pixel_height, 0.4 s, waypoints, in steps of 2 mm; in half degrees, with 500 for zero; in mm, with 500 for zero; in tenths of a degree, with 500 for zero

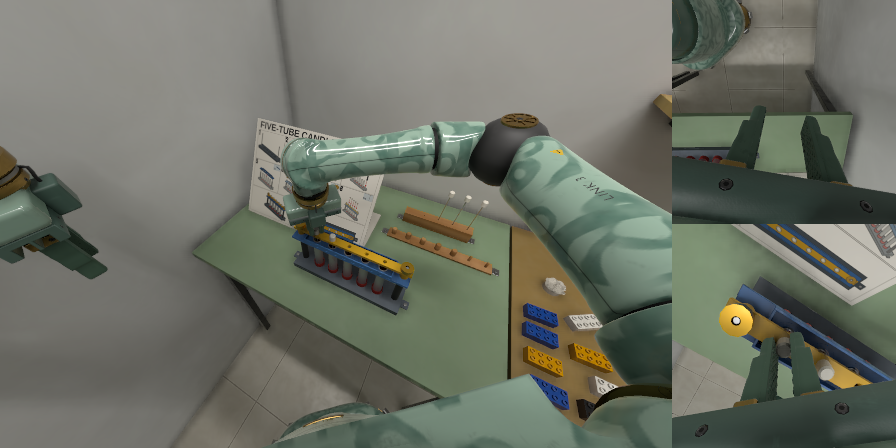R -48 413 357, 0 99 16, 95 -5 30, 13. L -342 261 171, -1 100 0, -75 0 66, 35. Base. Camera 1380, 0 74 67, 100 0 0

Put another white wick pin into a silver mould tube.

R315228483500499500515 L087258559 B500500500
